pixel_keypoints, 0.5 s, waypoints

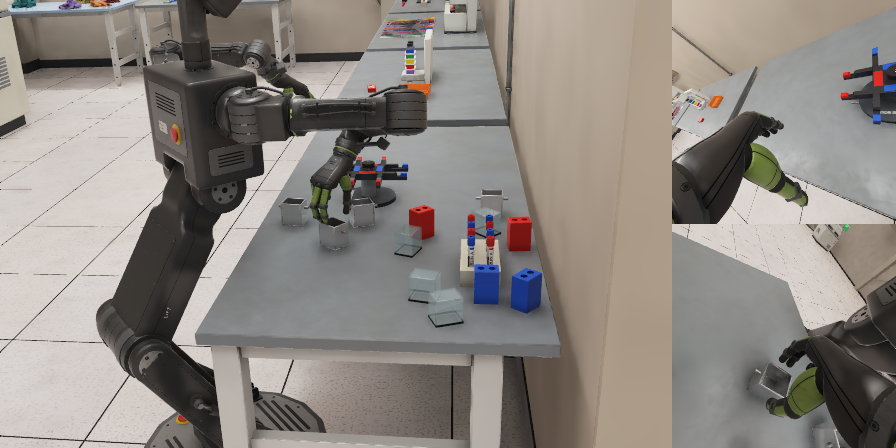R -3 -25 1824, 5 92 38, -72 29 -62, 58, tips 15 10 125, 24 82 125, 6 83 125, -10 40 66, -21 39 60. L -113 -314 2235, 5 92 38, -84 24 -48, 96, tips 15 12 123, 21 -106 124, 4 -106 125, -13 -107 122, -28 -104 102. Base. Camera 1606, -5 -92 -38

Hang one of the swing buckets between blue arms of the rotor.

R495426506507491503488502508t500507500i500498500m500491500r500500500l500499500 L458279500 B500500500
